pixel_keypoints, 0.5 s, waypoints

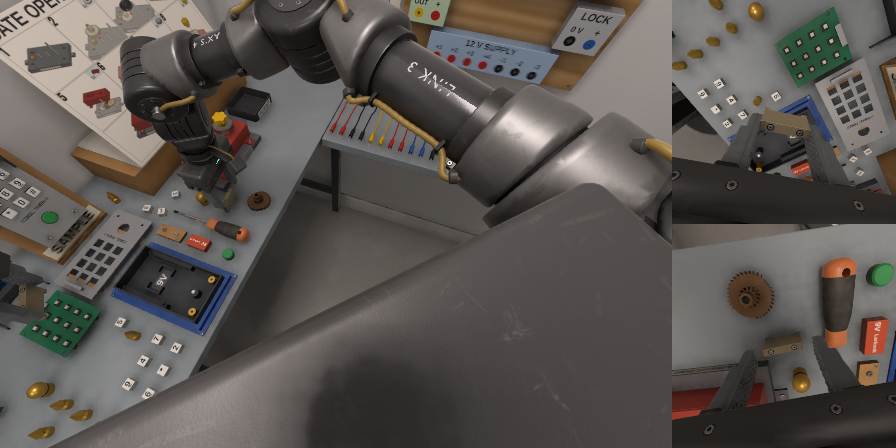R -250 -74 651, 0 48 88, -26 85 -47, 60. L -441 106 416, 0 48 88, -44 -79 43, 47. Base. Camera 1388, 0 -48 -88

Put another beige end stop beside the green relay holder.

R373409551400439542386480546 L115565500194583494193635507 B500500500
